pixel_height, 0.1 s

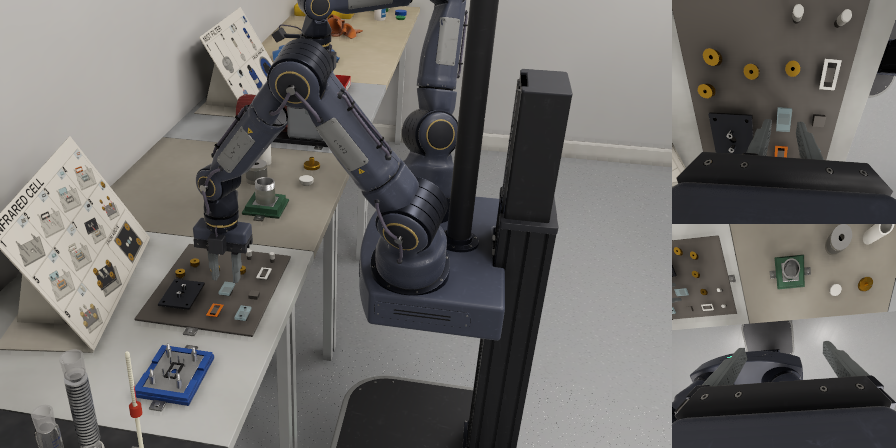R -39 587 1603, 0 100 0, 20 0 98, 110. L -221 854 1271, 0 100 0, 98 0 -21, 35. Base. Camera 900, 1 50 87, 100 -1 0

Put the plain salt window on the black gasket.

R315099314500500500500 L225276041 B500500500
